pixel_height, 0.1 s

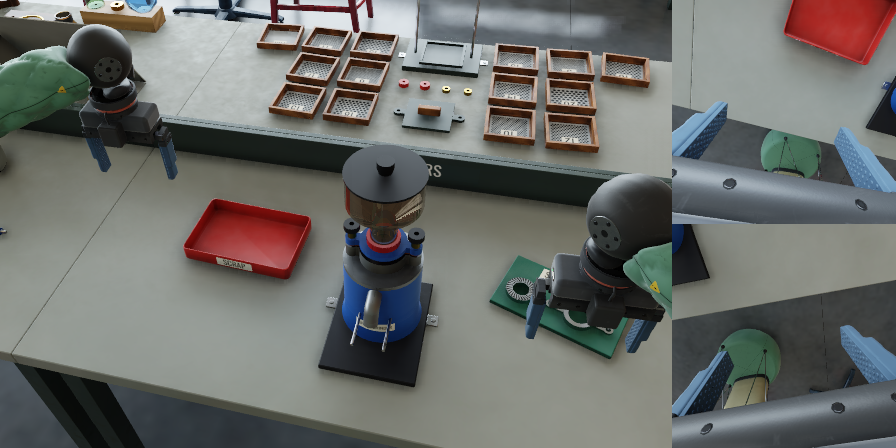R 282 668 440, 0 100 0, 98 0 -19, 110. L -356 675 792, -1 100 0, 98 1 -19, 110. Base. Camera 1016, -3 72 69, 100 4 0

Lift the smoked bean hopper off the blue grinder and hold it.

R578332349500500500500 L136166339500500500500 B516532470
